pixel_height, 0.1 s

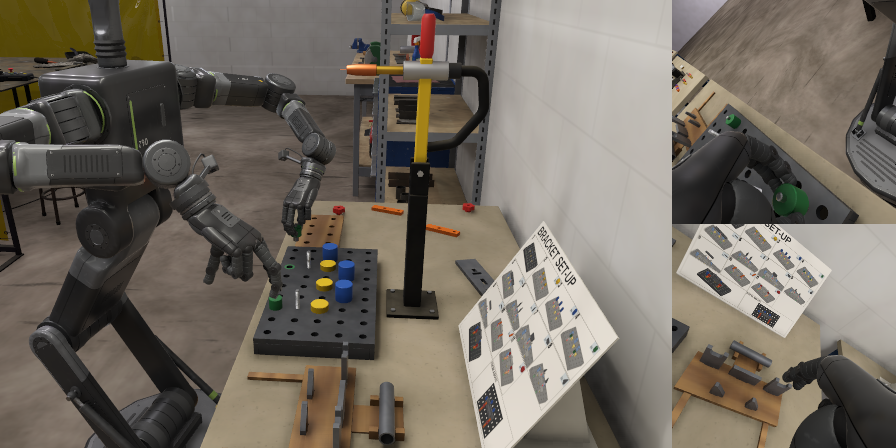R -153 448 820, 0 100 0, 96 0 -28, 96, tips 15 -12 123, 24 105 124, 6 106 125, -10 40 66, -22 39 60. L -106 602 1403, -1 100 1, 45 0 90, 23, tips 15 -27 124, 24 -65 125, 6 -65 125, -10 -43 55, -22 -42 51. Base. Camera 670, 0 39 92, 100 0 0

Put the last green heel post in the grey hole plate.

R241282222t500500500i499500500m500500500r500500500l500500500 L289238066499491499485t502487497i499506498m499505497r500499500l500500500 B500500500
